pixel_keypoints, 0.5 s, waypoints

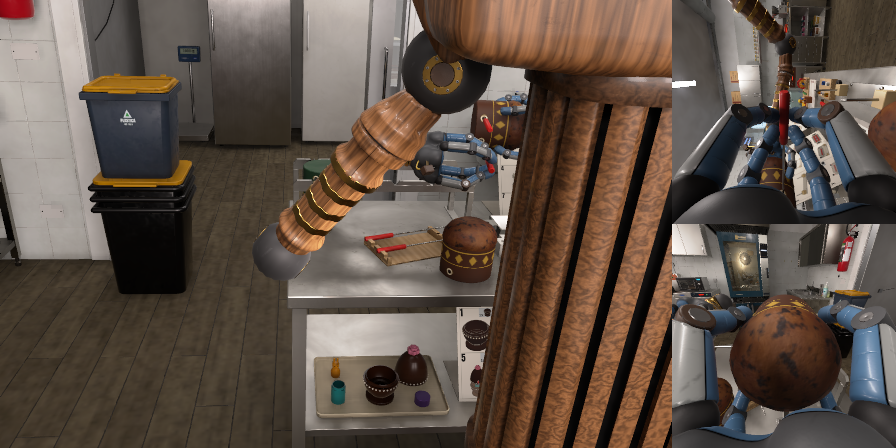R 451 -268 1534, -99 -8 12, 8 36 93, 125, tips 0 -71 179, 73 2 179, -1 73 179, -71 2 179. L 356 -141 1323, 99 13 -8, -16 92 -36, 22, tips 0 22 178, 20 -1 178, 1 -20 178, -20 1 178. Base. Camera 697, 3 -91 -41

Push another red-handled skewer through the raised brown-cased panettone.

R708357501668333505658370496t499503500i493501500m500486499r513502499 L598382569645397572645383568t500498499i496502498m496503498r505496497 B500500500
